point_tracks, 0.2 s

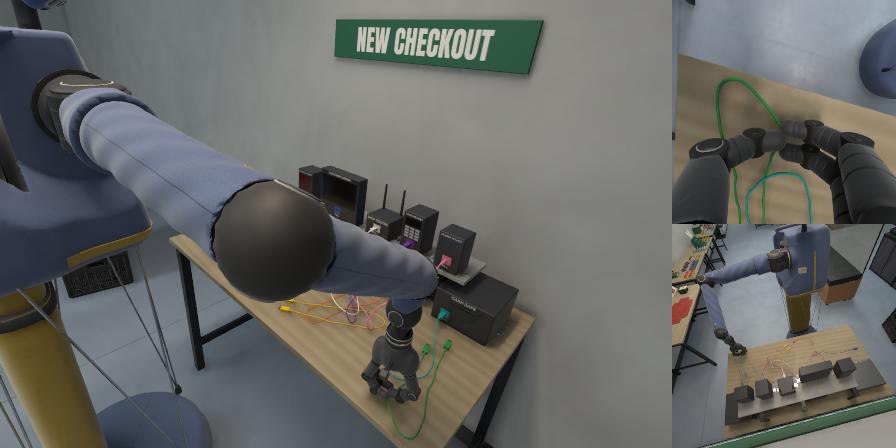R 130 420 875, -6 89 45, -84 -28 45, 0, tips 0 -9 159, 15 5 160, -15 5 160. Base. Camera 787, 6 -89 -45
0: (393.8, 357.8, 0.822)
1: (391.1, 394.9, 0.871)
2: (383.7, 390.9, 0.880)
3: (0.000, -0.009, 0.159)
4: (0.015, 0.005, 0.160)
5: (-0.015, 0.005, 0.160)
base: (0.000, 0.000, 0.000)

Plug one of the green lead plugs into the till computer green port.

0: (387.2, 362.5, 0.788)
1: (384.5, 400.9, 0.837)
2: (376.9, 396.7, 0.846)
3: (0.000, -0.003, 0.155)
4: (0.015, 0.001, 0.158)
5: (-0.015, 0.000, 0.157)
